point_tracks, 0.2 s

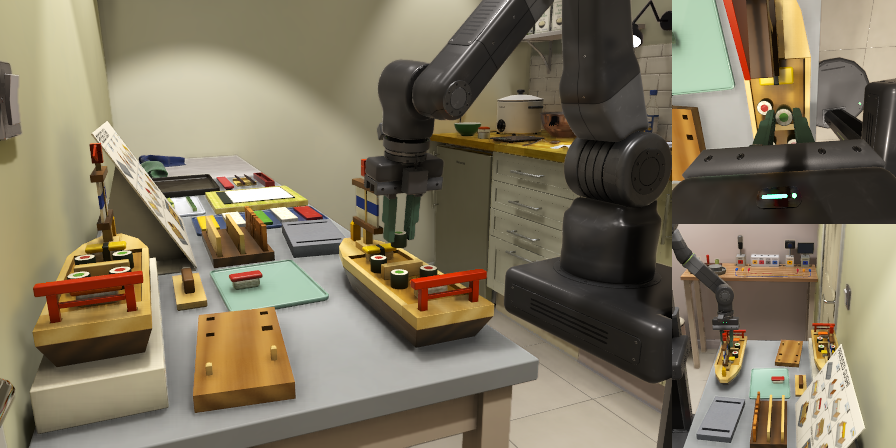R 100 13 853, -3 93 37, 93 -11 34, 25. Base. Camera 337, -3 -97 -25
0: (404.2, 157.5, 0.809)
1: (385.6, 232.7, 0.845)
2: (410.7, 229.6, 0.861)
base: (0.000, 0.000, 0.000)

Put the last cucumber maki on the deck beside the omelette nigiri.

0: (410.2, 162.5, 0.818)
1: (392.2, 236.4, 0.856)
2: (417.0, 233.3, 0.870)
